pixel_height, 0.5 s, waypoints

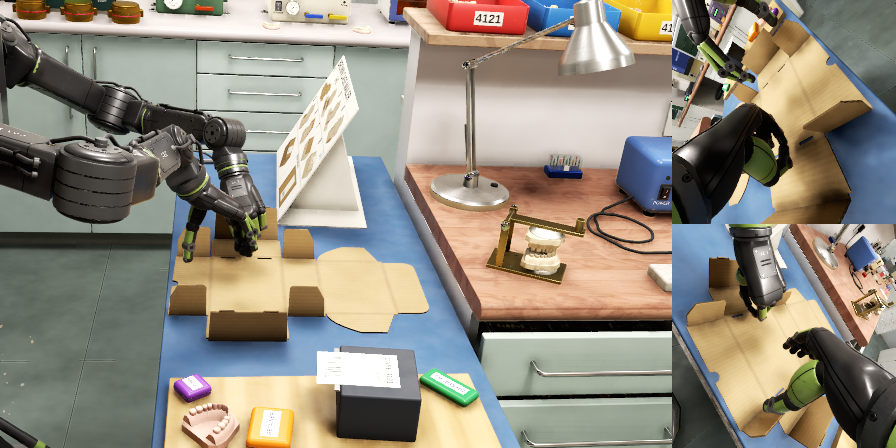R -158 683 1298, -4 100 -7, 81 7 59, 86, tips 15 -3 124, 21 98 125, 4 97 125, -13 98 122, -28 98 105. L -124 754 1450, 20 98 5, -23 0 97, 0, tips 17 -40 106, 19 -51 107, 7 -44 68, -10 -42 60, -21 -40 55. Base. Camera 778, 3 43 90, 100 -8 0

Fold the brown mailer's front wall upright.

R225292007499508500501t500501500i500500500m500500500r500500500l500500500 L240247025t500499499i500501499m500500499r500500500l500500500
